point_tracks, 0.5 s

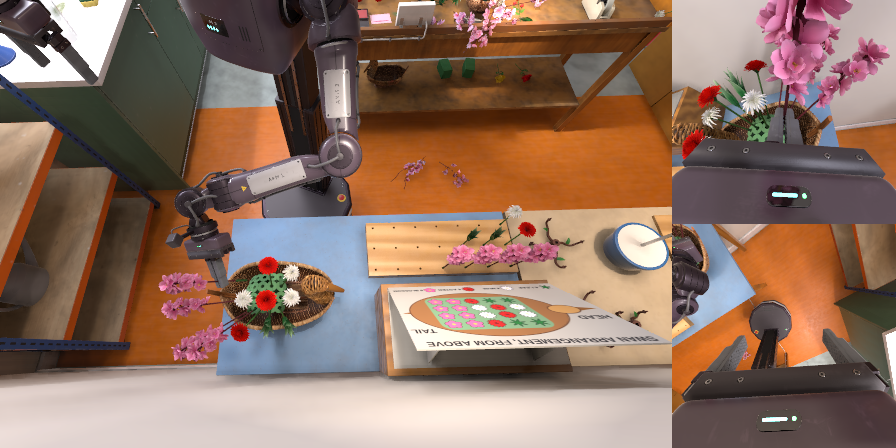R -524 -302 593, 1 38 93, -92 -36 16, 110. L -285 145 766, 23 94 24, -89 10 44, 2. Base. Camera 960, -2 -38 -92
0: (0.1, 1.4, 0.482)
1: (90.3, 76.0, 0.582)
2: (37.7, 57.3, 0.603)
10: (204.9, 236.1, 0.737)
11: (217.5, 281.1, 0.771)
12: (224.0, 280.9, 0.761)
base: (0.000, 0.000, 0.000)

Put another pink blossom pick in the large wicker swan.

0: (0.0, 1.0, 0.482)
1: (90.3, 75.7, 0.582)
2: (37.7, 57.1, 0.603)
10: (198.6, 240.4, 0.742)
11: (215.0, 285.6, 0.766)
12: (220.6, 284.5, 0.757)
